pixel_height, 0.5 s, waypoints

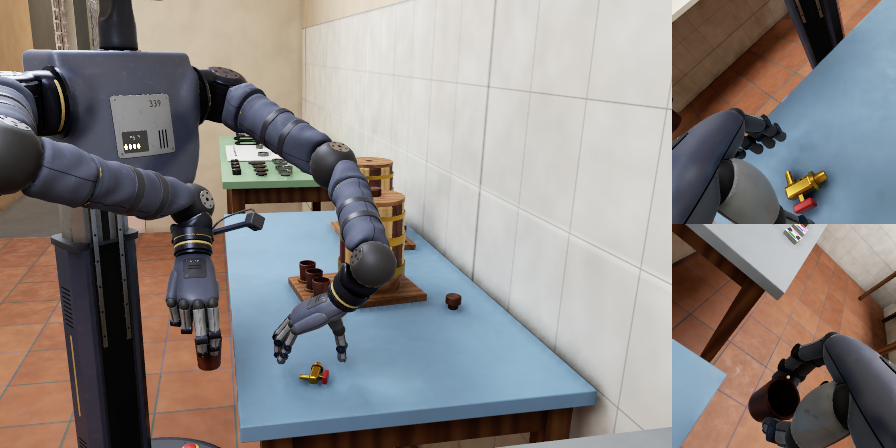R -194 435 847, 0 100 0, 22 0 -98, 32, tips 15 23 124, 24 70 125, 7 69 125, -10 43 56, -22 42 51. L -30 505 954, 3 98 17, 98 0 -18, 85, tips 15 2 125, 21 -98 126, 4 -99 126, -12 -99 122, -28 -96 107. Base. Camera 559, 0 27 96, 100 -2 0

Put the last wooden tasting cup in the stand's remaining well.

R206341124500500499485t501521494i498490498m500489496r500500500l501499500 L313354049500500500481t500490500i500508500m500509500r500513500l500508503 B500500500
